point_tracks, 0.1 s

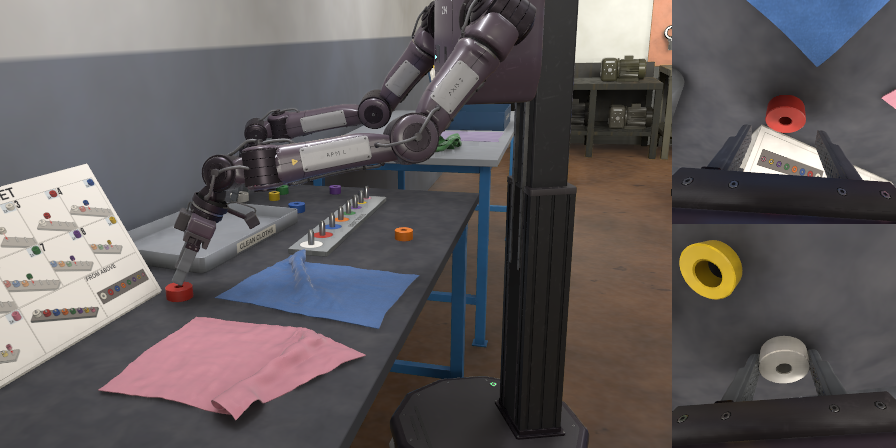R -293 -89 2008, -28 87 39, -40 27 -88, 54. L -298 89 1261, -43 88 17, 17 27 -95, 73. Base. Camera 1280, -3 -96 -28
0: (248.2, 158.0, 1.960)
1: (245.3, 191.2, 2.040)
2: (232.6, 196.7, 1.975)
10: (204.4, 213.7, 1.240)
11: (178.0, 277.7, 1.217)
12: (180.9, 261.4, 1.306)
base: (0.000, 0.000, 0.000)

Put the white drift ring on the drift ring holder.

0: (247.9, 157.8, 1.960)
1: (244.2, 191.4, 2.035)
2: (233.2, 196.2, 1.979)
10: (204.3, 213.7, 1.240)
11: (178.0, 277.7, 1.217)
12: (180.9, 261.4, 1.305)
